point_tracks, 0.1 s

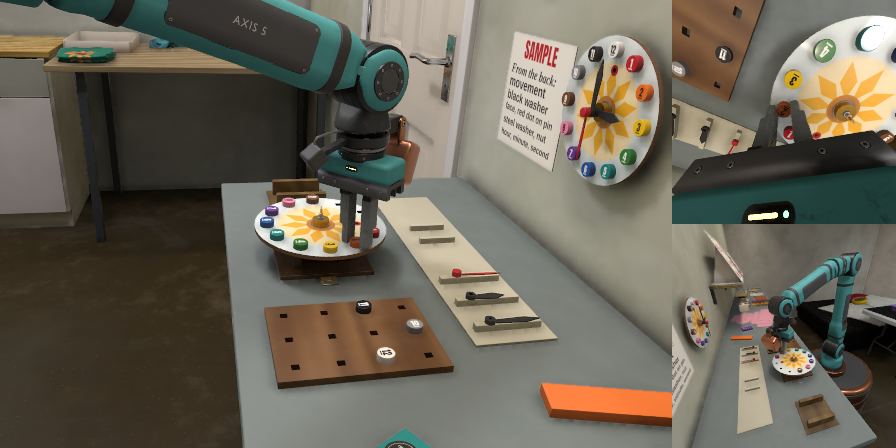R 30 17 832, -4 91 41, -82 -26 51, 19. Base. Camera 414, 5 -91 -41
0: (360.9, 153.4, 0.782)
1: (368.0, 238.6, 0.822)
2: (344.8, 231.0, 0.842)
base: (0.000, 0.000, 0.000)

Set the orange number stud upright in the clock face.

0: (362.7, 153.8, 0.781)
1: (366.2, 238.3, 0.823)
2: (347.7, 232.0, 0.839)
base: (0.000, 0.000, 0.001)
